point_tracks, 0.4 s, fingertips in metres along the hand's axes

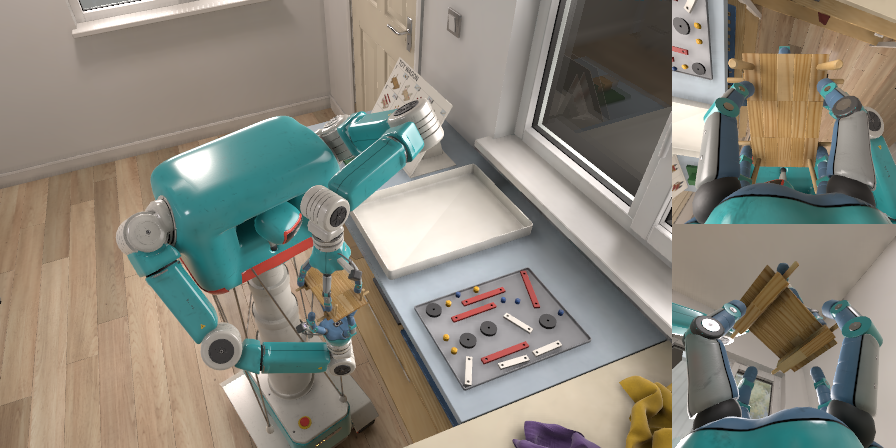R -2 173 1137, -6 -73 -68, 57 53 -63, 104, tips 0 -59 123, 59 0 123, 0 59 123, -59 0 123. L -6 128 1096, 7 73 68, -18 68 -72, 109, tips 0 54 127, 50 0 128, 0 -68 125, -70 0 124. Base. Camera 1203, -6 -73 -68
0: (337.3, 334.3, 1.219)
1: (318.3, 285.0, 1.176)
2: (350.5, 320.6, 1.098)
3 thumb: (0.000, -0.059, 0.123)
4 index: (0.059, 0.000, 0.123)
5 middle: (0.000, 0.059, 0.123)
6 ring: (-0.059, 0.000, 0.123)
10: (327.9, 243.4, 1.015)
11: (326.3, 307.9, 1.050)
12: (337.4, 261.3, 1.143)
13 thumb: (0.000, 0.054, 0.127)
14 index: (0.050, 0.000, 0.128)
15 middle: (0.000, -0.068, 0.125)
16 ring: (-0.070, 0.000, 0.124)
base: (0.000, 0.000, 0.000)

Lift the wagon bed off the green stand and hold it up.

0: (336.4, 332.9, 1.220)
1: (317.4, 283.4, 1.178)
2: (349.5, 318.9, 1.100)
10: (326.8, 241.2, 1.018)
11: (326.1, 303.0, 1.058)
12: (336.0, 261.9, 1.140)
14 index: (0.045, 0.000, 0.128)
15 middle: (0.001, -0.046, 0.128)
16 ring: (-0.045, 0.000, 0.128)
base: (0.032, -0.001, -0.037)
